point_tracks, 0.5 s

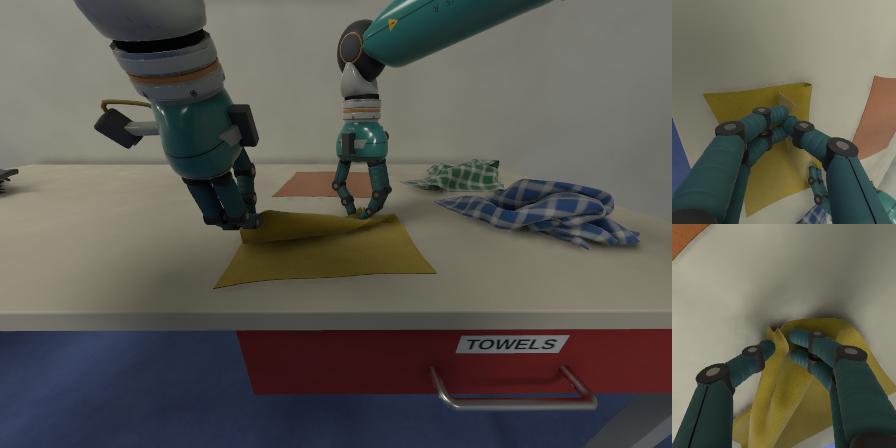R 44 -27 413, 3 91 41, 81 22 -55, 14, tips 0 -18 146, 12 14 147, -12 14 147. L -113 -12 284, 0 61 79, 0 -79 61, 0, tips 0 6 145, 12 -4 147, -12 -2 147. Base. Head 0 26. Camera 973, 0 -90 -44
0: (359.9, 138.8, 0.364)
1: (350.8, 206.4, 0.423)
2: (367.0, 209.9, 0.404)
3: (0.000, -0.018, 0.146)
4: (0.012, 0.014, 0.147)
5: (-0.012, 0.014, 0.147)
10: (201.6, 121.6, 0.189)
11: (247.6, 207.5, 0.290)
12: (243.7, 219.5, 0.278)
13: (0.000, 0.006, 0.145)
14: (0.012, -0.004, 0.147)
15: (-0.012, -0.002, 0.147)
base: (0.000, 0.000, 0.000)
head: (0.000, 0.451)

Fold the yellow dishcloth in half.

0: (364.1, 140.9, 0.361)
1: (357.9, 209.6, 0.415)
2: (367.5, 211.6, 0.404)
3: (0.000, -0.007, 0.146)
4: (0.012, 0.004, 0.147)
5: (-0.012, 0.004, 0.147)
10: (201.9, 121.6, 0.189)
11: (247.8, 207.4, 0.290)
12: (243.9, 219.5, 0.278)
13: (0.000, -0.021, 0.128)
14: (0.012, 0.019, 0.134)
15: (-0.012, 0.019, 0.134)
